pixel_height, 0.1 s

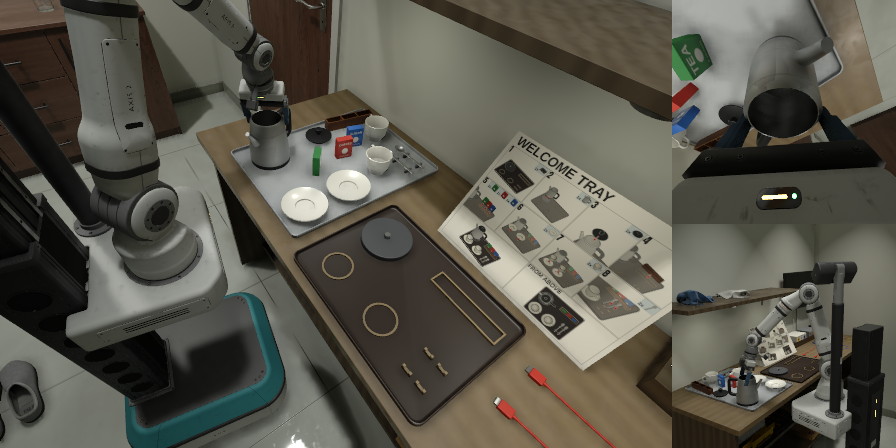R -163 551 861, 1 96 29, -100 1 1, 95. Base. Camera 682, 4 76 65, 100 -6 0

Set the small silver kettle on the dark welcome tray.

R267116136500500500484 B500500500
